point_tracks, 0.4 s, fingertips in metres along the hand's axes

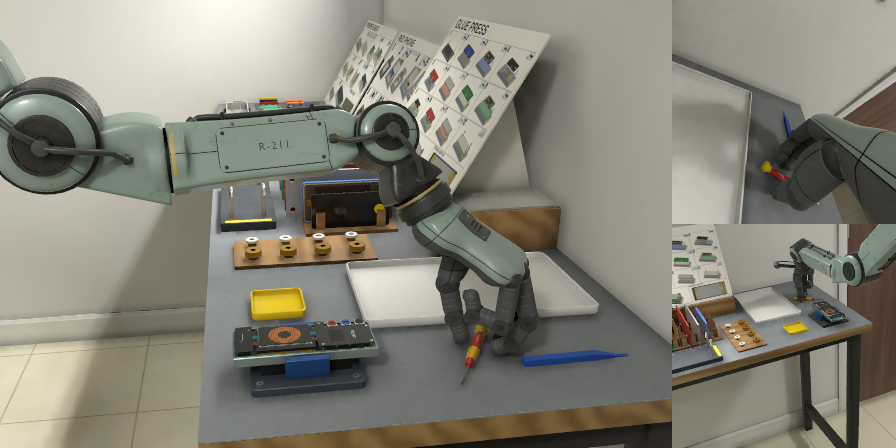R 171 129 812, 0 94 35, 93 13 -35, 25, tips 19 34 149, 31 78 150, 8 78 150, -14 48 79. Base. Camera 425, 0 -94 -35
0: (487.5, 238.2, 0.769)
1: (460.8, 328.6, 0.819)
2: (498.9, 335.8, 0.804)
3 thumb: (0.019, 0.034, 0.149)
4 index: (0.031, 0.078, 0.150)
5 middle: (0.008, 0.078, 0.150)
6 ring: (-0.014, 0.048, 0.079)
base: (0.000, 0.000, 0.000)

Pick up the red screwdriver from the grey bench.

0: (487.4, 241.6, 0.771)
1: (464.6, 332.4, 0.819)
2: (495.0, 338.1, 0.807)
3 thumb: (0.019, 0.039, 0.149)
4 index: (0.031, 0.073, 0.150)
5 middle: (0.008, 0.073, 0.150)
6 ring: (-0.014, 0.048, 0.080)
